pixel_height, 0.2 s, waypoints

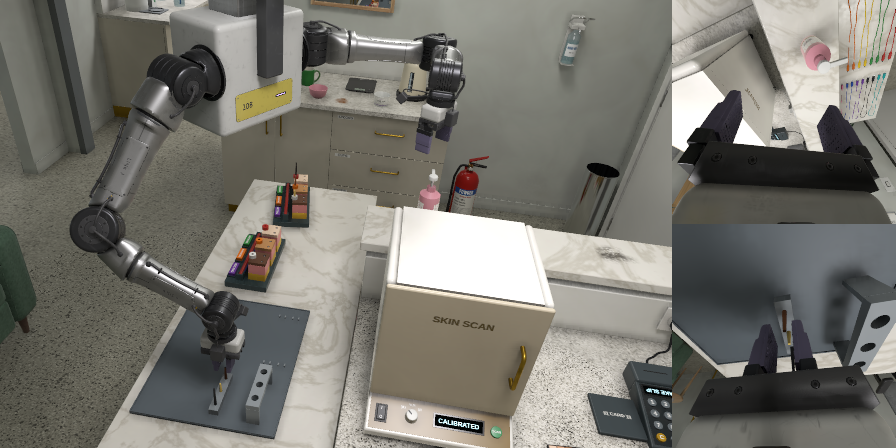R -208 1050 908, 0 100 -1, 99 0 -15, 22. L 291 575 1260, 0 100 0, 62 0 79, 94. Base. Camera 1134, 4 56 83, 100 -7 0

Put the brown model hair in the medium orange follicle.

R224367067499500501500 L432140560 B500500500
